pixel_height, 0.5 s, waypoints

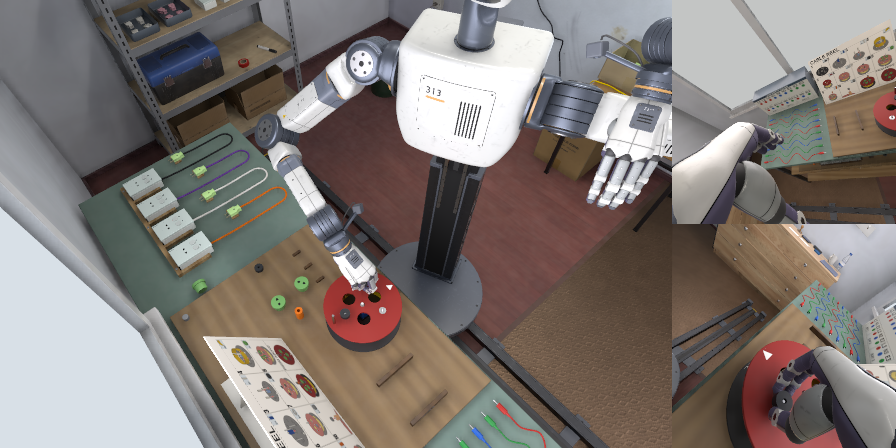R 1 1077 578, 1 100 -1, 73 -1 -69, 17, tips 15 30 124, 24 59 124, 5 64 125, -10 43 56, -22 41 51. L 422 609 522, 0 100 0, 46 0 89, 96, tips 15 12 123, 21 -106 124, 4 -106 125, -13 -107 122, -28 -104 102. Base. Camera 1177, -5 81 58, 100 7 0

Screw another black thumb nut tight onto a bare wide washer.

R362281100500501500518t500492500i500512501m500508500r500497505l500498505 L601173568 B500500500
